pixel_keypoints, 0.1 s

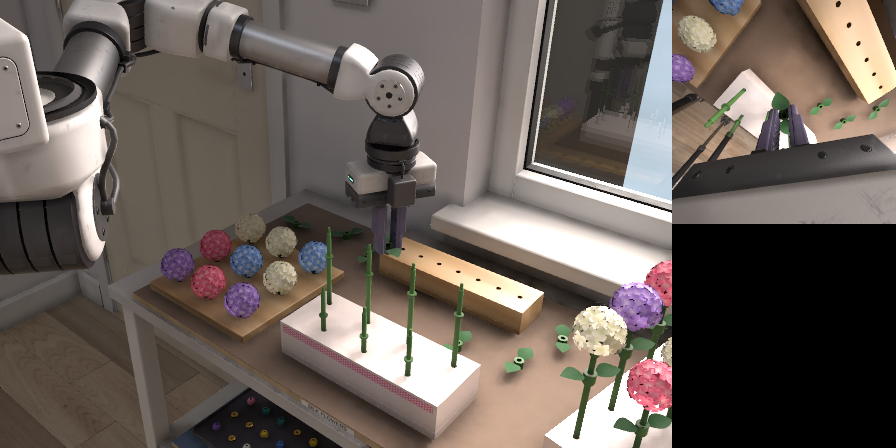R 72 25 973, 0 87 49, 94 -17 30, 13. Base. Camera 1408, 0 -88 -48

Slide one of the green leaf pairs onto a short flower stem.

R551369450538498453557492452
